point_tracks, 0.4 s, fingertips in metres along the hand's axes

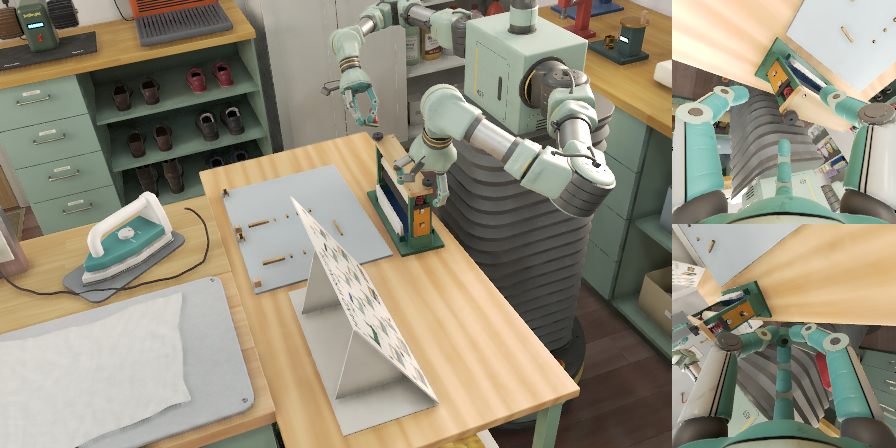R 81 -302 1832, 23 97 -11, 65 -7 75, 14, tips 0 -15 146, 13 7 146, -13 8 146. L 195 -90 1369, -2 52 86, -99 -12 5, 89, tips 0 53 147, 45 -26 147, -45 -26 147. Base. Camera 1875, -9 -80 -59
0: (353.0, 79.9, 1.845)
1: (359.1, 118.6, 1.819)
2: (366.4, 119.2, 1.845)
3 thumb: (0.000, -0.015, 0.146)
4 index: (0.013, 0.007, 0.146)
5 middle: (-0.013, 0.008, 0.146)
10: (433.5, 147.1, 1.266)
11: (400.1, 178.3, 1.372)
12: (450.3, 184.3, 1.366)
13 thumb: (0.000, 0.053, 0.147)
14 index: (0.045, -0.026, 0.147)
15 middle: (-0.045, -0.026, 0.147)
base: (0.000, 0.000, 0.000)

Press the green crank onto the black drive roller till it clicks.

0: (356.0, 94.3, 1.846)
1: (365.6, 128.1, 1.796)
2: (368.8, 130.3, 1.813)
3 thumb: (0.000, -0.008, 0.143)
4 index: (0.001, 0.001, 0.139)
5 middle: (-0.001, 0.001, 0.139)
10: (438.4, 160.9, 1.256)
11: (403.2, 192.4, 1.359)
12: (451.6, 184.8, 1.372)
